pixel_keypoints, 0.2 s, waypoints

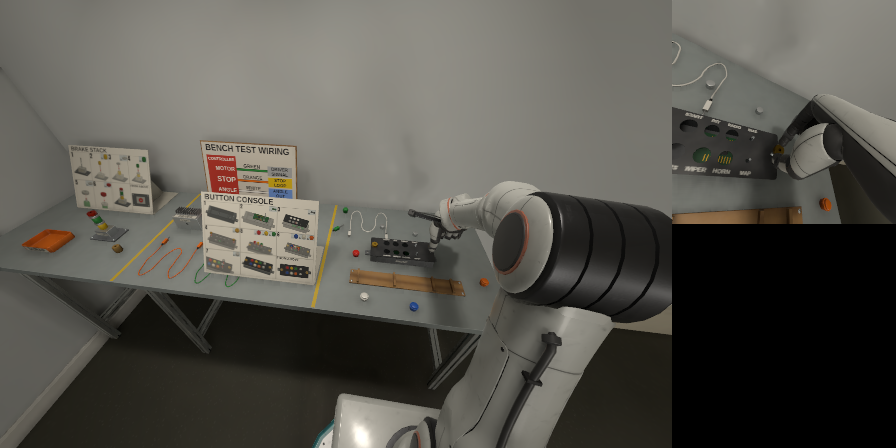R 363 76 876, 1 74 67, 46 -60 65, 6, tips 22 48 177, 22 86 178, 10 63 89, -14 60 80, -31 59 72. Base. Head 8 41. Camera 1578, 0 -75 -66

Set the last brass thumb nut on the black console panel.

R605494503595532507595528499t501509498i501491498m500500500r500500500l501500500 B500500500 E499500
